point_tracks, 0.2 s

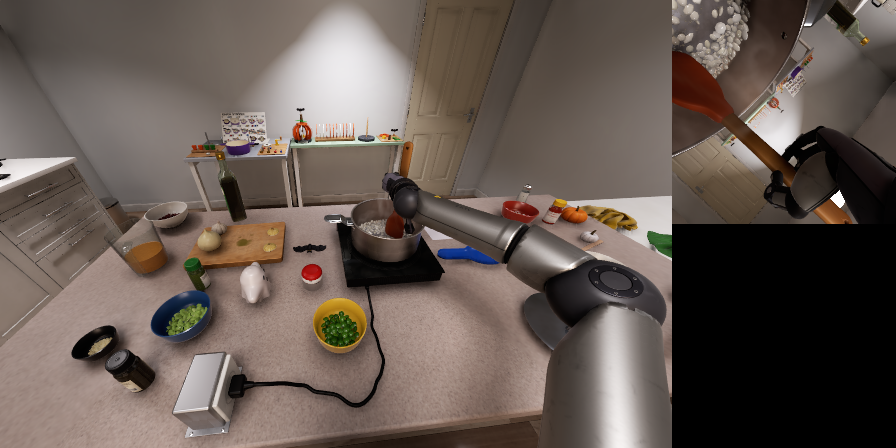R 197 -121 660, 65 -29 71, -75 -38 54, 7, tips 15 25 90, 15 52 91, 5 38 53, -8 37 47. Base. Head -6 35. Camera 1464, 0 -81 -58
0: (381.6, 189.2, 0.575)
1: (406.3, 183.2, 0.653)
2: (397.9, 180.6, 0.667)
3: (0.015, 0.025, 0.090)
4: (0.015, 0.052, 0.091)
5: (0.005, 0.038, 0.053)
6: (-0.008, 0.037, 0.047)
base: (0.000, 0.000, 0.000)
head: (-0.100, 0.617)

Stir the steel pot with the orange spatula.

0: (380.3, 193.4, 0.557)
1: (404.8, 186.4, 0.636)
2: (398.4, 184.4, 0.647)
3: (0.017, 0.048, 0.076)
4: (0.020, 0.029, 0.075)
